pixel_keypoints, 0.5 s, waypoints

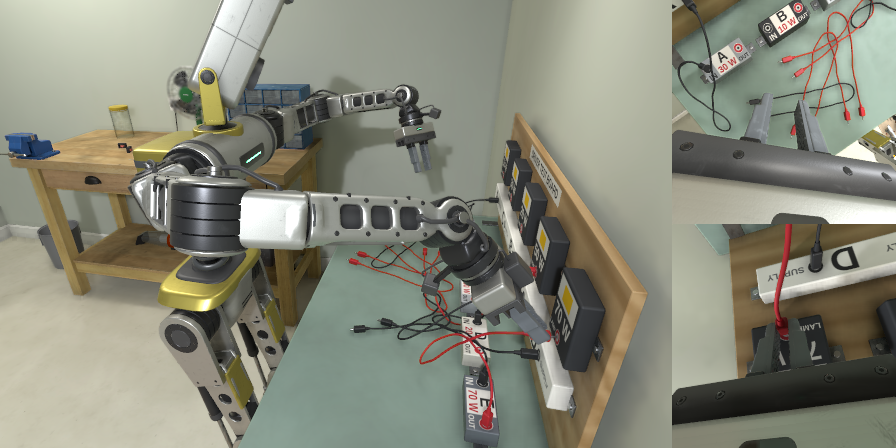R 281 147 580, 68 71 17, 24 -44 87, 12. L 251 -165 1202, 25 97 6, -86 25 -44, 27. Base. Camera 1474, -3 -90 -44

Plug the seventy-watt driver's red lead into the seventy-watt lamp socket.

R664568490718666499715652482 L575354500580416502590413498 B500500500
